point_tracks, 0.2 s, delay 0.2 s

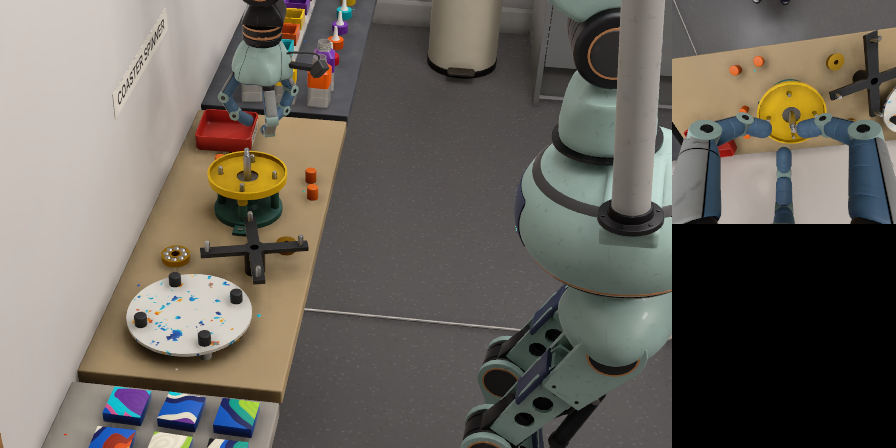R -115 -153 1759, -3 82 57, -70 39 -60, 31, tips 0 -23 133, 20 12 133, -20 12 133. Base. Camera 1840, 2 -82 -57
0: (261.4, 56.4, 1.691)
1: (273.7, 120.0, 1.775)
2: (249.8, 131.1, 1.744)
3: (0.000, -0.023, 0.133)
4: (0.020, 0.012, 0.133)
5: (-0.020, 0.012, 0.133)
base: (0.000, 0.000, 0.000)

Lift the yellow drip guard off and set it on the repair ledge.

0: (244.5, 59.4, 1.684)
1: (256.5, 122.4, 1.770)
2: (235.1, 135.0, 1.736)
3: (0.000, -0.023, 0.132)
5: (-0.021, 0.013, 0.133)
